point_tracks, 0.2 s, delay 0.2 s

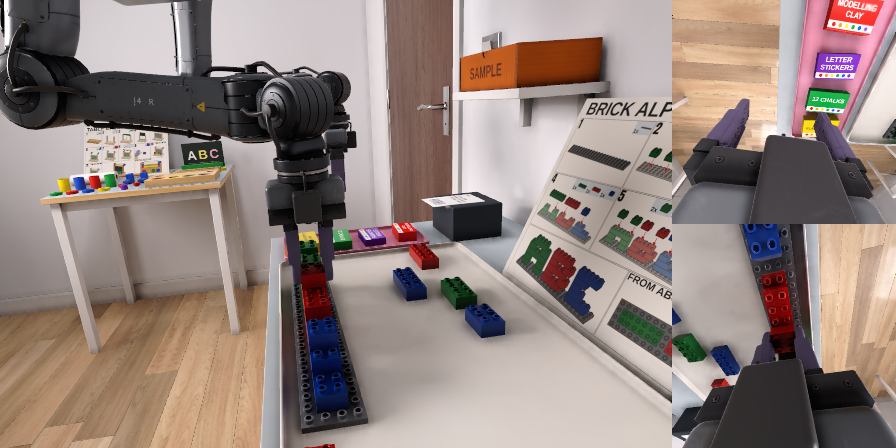R -32 62 558, 7 96 28, -99 10 -10, 30. L 7 -96 973, 7 96 28, 0 28 -96, 94. Base. Camera 1062, -7 -96 -28
0: (302.7, 180.4, 0.525)
1: (330.0, 267.3, 0.561)
2: (292.3, 271.7, 0.556)
10: (334.1, 128.7, 0.939)
11: (338.2, 186.5, 0.918)
12: (337.7, 177.3, 1.028)
base: (0.000, 0.000, 0.000)

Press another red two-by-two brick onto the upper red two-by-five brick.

0: (301.5, 188.5, 0.528)
1: (323.9, 274.9, 0.563)
2: (296.9, 278.2, 0.560)
10: (334.3, 128.5, 0.939)
11: (338.4, 186.3, 0.918)
12: (337.9, 177.1, 1.028)
